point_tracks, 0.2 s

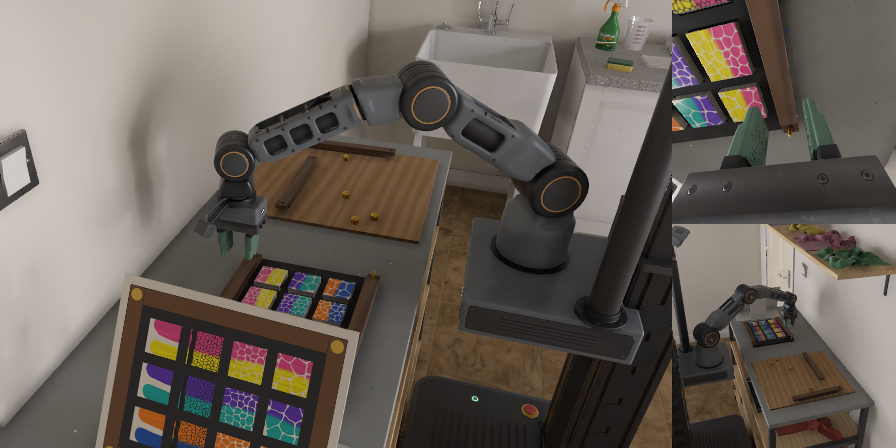R -183 44 1117, -5 86 51, -97 -17 19, 38. Base. Camera 737, 4 -84 -54
0: (235.7, 189.7, 1.056)
1: (252.6, 248.8, 1.112)
2: (223.6, 243.5, 1.122)
base: (0.000, 0.000, 0.000)

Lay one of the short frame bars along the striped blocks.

0: (246.8, 172.6, 1.099)
1: (262.0, 230.8, 1.153)
2: (234.0, 225.8, 1.164)
base: (0.000, 0.000, 0.001)
